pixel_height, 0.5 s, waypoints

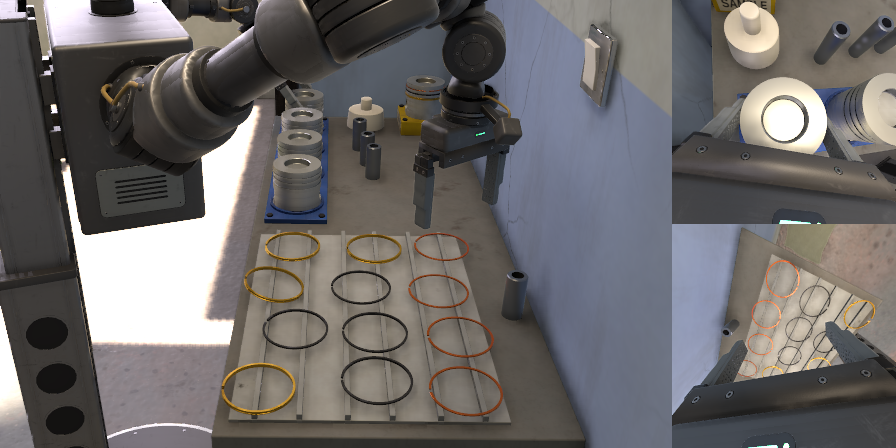R 165 428 852, 0 100 0, -81 0 -59, 110. L -68 621 1819, 59 79 -17, -28 0 -96, 99. Base. Camera 700, 1 47 88, 100 -2 0

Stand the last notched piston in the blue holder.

R457204272500500500500 L304098083500500500511 B500500500
